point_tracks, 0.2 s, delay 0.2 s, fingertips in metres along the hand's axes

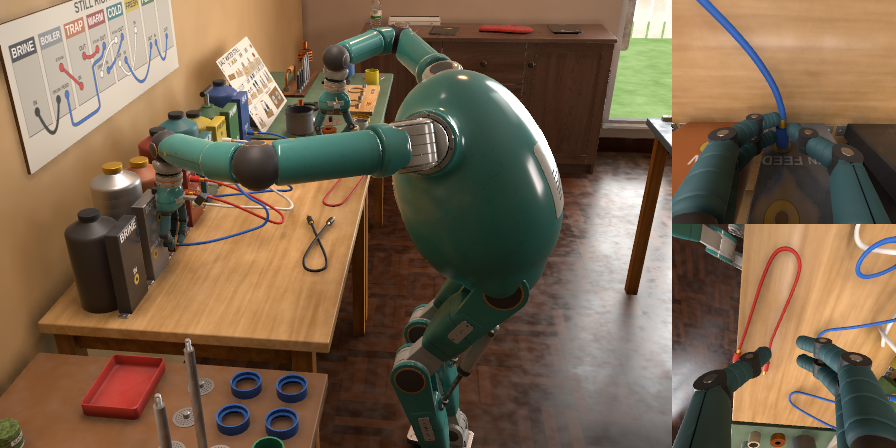R -8 -243 1955, -4 87 49, -99 3 -13, 27, tips 0 -23 145, 12 21 147, -12 21 147. L -380 40 1596, -5 89 45, -17 44 -88, 6, tips 0 11 144, 12 -11 146, -12 -14 146. Base. Camera 821, -2 -89 -45
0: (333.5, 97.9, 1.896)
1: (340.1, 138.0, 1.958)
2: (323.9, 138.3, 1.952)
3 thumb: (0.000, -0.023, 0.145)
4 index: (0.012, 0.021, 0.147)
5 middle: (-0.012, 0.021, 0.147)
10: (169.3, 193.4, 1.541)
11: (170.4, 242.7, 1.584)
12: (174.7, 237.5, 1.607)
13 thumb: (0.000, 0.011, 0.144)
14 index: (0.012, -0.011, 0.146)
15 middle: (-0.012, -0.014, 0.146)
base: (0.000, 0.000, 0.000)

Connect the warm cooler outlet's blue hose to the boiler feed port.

0: (332.8, 98.2, 1.897)
1: (339.6, 138.2, 1.958)
2: (323.4, 138.5, 1.952)
5 middle: (-0.012, 0.022, 0.147)
10: (164.8, 193.2, 1.541)
11: (166.0, 241.7, 1.587)
12: (169.3, 237.8, 1.604)
13 thumb: (0.000, -0.018, 0.126)
14 index: (0.012, 0.014, 0.133)
15 middle: (-0.012, 0.012, 0.133)
